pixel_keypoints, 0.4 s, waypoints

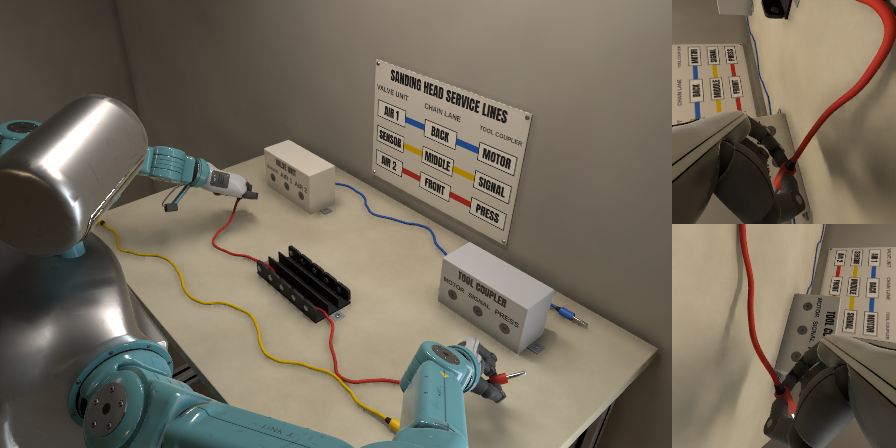R 259 250 915, 75 53 39, -3 -56 83, 4, tips 18 33 106, 18 59 108, 6 45 63. L -226 -72 1398, 16 14 98, -98 -11 17, 4, tips 18 -33 107, 20 -58 108, 6 -44 63. Base. Camera 774, 0 -83 -56

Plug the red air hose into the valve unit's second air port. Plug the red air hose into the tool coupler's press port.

R607668518654687554646676547t500503498i501494497m500500500 L398437495428453486433456482t500493495i500510494m500500500 B500500500
